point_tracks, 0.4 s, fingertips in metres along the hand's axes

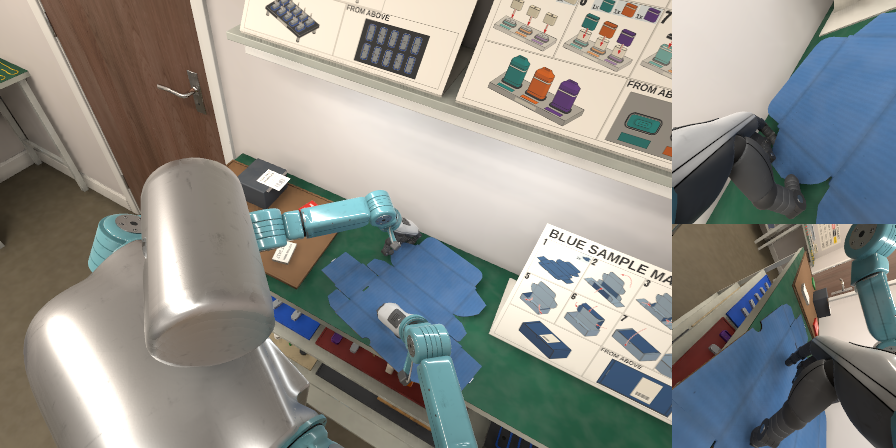R 154 241 990, 32 33 89, -69 -57 45, 69, tips 15 -12 122, 15 101 125, 6 43 74. L 178 75 1157, -12 69 71, -84 31 -44, 30, tips 16 -16 107, 16 -79 107, 6 -44 74. Base. Camera 1741, 3 -66 -75
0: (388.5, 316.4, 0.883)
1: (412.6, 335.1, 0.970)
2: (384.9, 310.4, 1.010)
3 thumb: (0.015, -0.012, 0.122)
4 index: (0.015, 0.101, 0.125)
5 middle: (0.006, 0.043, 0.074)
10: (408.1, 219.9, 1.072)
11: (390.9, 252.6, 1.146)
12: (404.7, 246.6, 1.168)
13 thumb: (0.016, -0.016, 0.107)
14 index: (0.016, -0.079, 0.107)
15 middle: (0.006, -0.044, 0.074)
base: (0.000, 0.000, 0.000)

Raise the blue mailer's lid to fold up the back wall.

0: (388.8, 318.5, 0.891)
1: (410.4, 335.6, 0.980)
2: (387.5, 315.2, 1.014)
3 thumb: (0.019, -0.008, 0.123)
4 index: (0.018, 0.090, 0.128)
10: (408.8, 215.9, 1.057)
11: (389.9, 250.5, 1.125)
12: (403.9, 245.1, 1.149)
13 thumb: (0.016, -0.015, 0.107)
14 index: (0.016, -0.079, 0.108)
